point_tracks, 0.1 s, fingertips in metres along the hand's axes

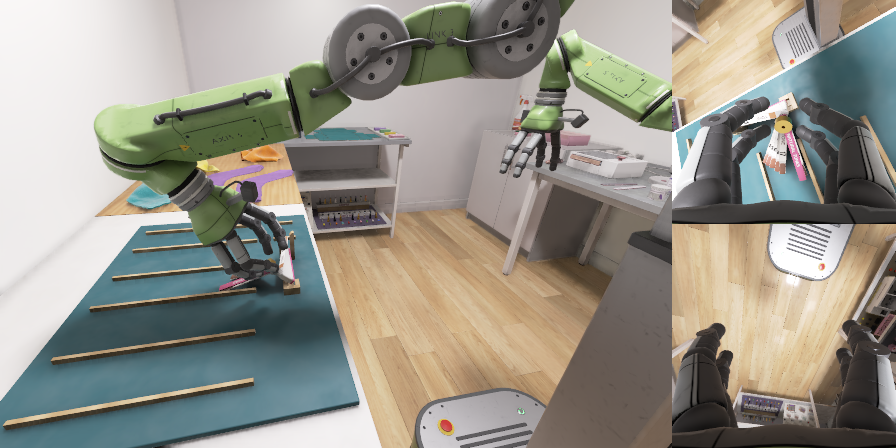R 495 -145 775, -2 90 44, -89 18 -42, 126, tips 18 -74 147, 18 74 147, -18 74 147, -18 -74 147. L -116 57 520, 55 64 53, -17 71 -68, 32, tips 19 24 147, 18 -24 147, -18 -24 146, -18 23 147. Base. Camera 370, 2 -90 -44
0: (543.2, 117.1, 0.722)
1: (545.2, 163.4, 0.805)
2: (509.9, 169.4, 0.744)
3 thumb: (0.018, -0.074, 0.147)
4 index: (0.018, 0.074, 0.147)
5 middle: (-0.018, 0.074, 0.147)
6 ring: (-0.018, -0.074, 0.147)
10: (214.5, 209.8, 0.457)
11: (262.8, 268.4, 0.503)
12: (272.6, 244.5, 0.538)
13 thumb: (0.019, 0.024, 0.147)
14 index: (0.018, -0.024, 0.147)
15 middle: (-0.018, -0.024, 0.146)
16 ring: (-0.018, 0.023, 0.147)
base: (0.000, 0.000, 0.000)

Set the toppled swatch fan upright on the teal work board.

0: (543.4, 117.1, 0.722)
1: (545.3, 163.5, 0.805)
2: (510.0, 169.4, 0.744)
10: (218.8, 212.6, 0.460)
11: (266.4, 270.5, 0.506)
12: (275.9, 246.6, 0.541)
15 middle: (-0.018, -0.023, 0.146)
16 ring: (-0.018, 0.023, 0.146)
